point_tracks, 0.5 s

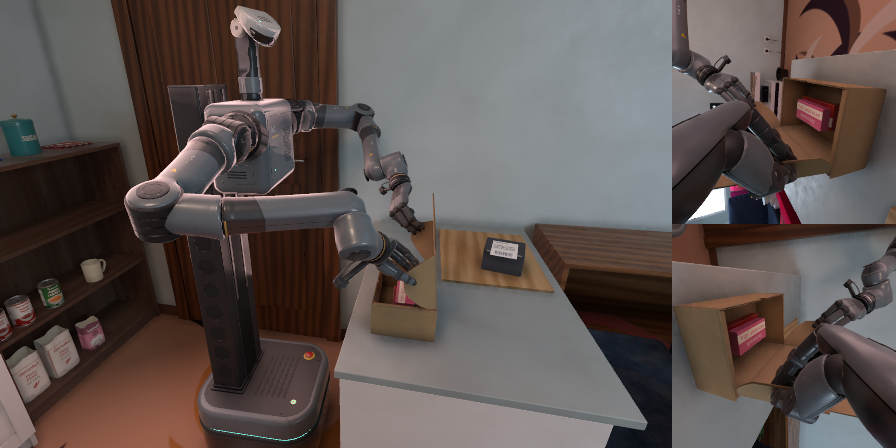R 165 120 807, 75 61 26, -5 -34 94, 0, tips 17 34 122, 23 47 122, 6 51 125, -13 55 120. L 230 16 1047, 59 81 -4, 55 -36 75, 0, tips 16 -34 123, 23 -47 124, 6 -51 123, -13 -54 121. Base. Camera 597, -1 -93 -37
0: (369.4, 244.9, 0.776)
1: (409.0, 278.6, 0.798)
2: (406.9, 274.3, 0.816)
3: (0.017, 0.034, 0.122)
4: (0.023, 0.047, 0.122)
5: (0.006, 0.051, 0.125)
6: (-0.013, 0.055, 0.120)
10: (389.3, 195.6, 1.052)
11: (415.0, 227.3, 1.054)
12: (412.4, 229.9, 1.039)
13: (0.016, -0.034, 0.123)
14: (0.023, -0.047, 0.124)
15: (0.006, -0.051, 0.123)
16: (-0.013, -0.054, 0.121)
base: (0.000, 0.000, 0.000)

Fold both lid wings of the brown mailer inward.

0: (365.0, 239.6, 0.822)
1: (403.6, 275.2, 0.820)
2: (404.2, 271.0, 0.838)
3: (0.020, 0.060, 0.112)
4: (0.023, 0.037, 0.117)
5: (0.006, 0.037, 0.118)
6: (-0.013, 0.053, 0.119)
10: (381.8, 203.0, 1.023)
11: (410.5, 231.4, 1.043)
12: (409.9, 234.2, 1.025)
13: (0.022, -0.062, 0.111)
14: (0.023, -0.032, 0.116)
15: (0.006, -0.046, 0.120)
16: (-0.013, -0.051, 0.119)
